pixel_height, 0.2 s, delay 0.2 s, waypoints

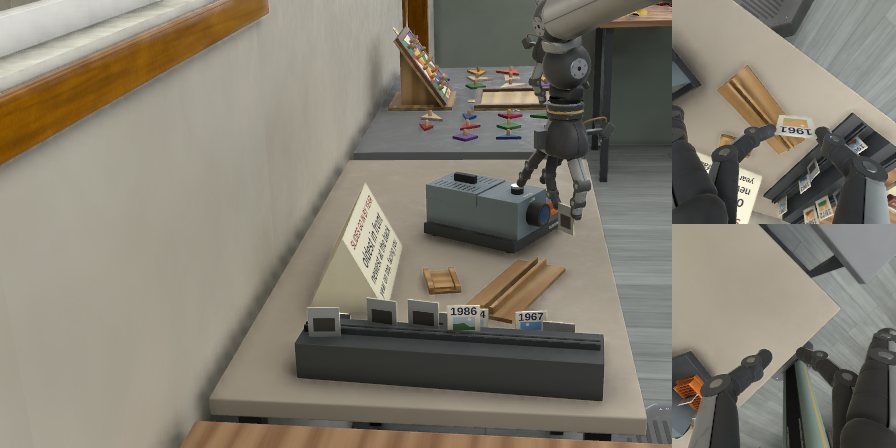R 486 510 2255, 0 100 0, 83 0 56, 27, tips 0 -23 145, 23 99 132, 0 21 147, -23 103 129. L 356 533 1532, -1 100 -2, 30 -1 -95, 44, tips 0 45 144, 23 -103 128, 0 -16 146, -23 -103 128. Base. Camera 702, -2 34 94, 100 6 0

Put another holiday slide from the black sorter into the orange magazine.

R548094193499500500501t500500500i500502498m500501500r500500500 L556178174497538499485t500495500i500499500m500507498r500500500 B501500500
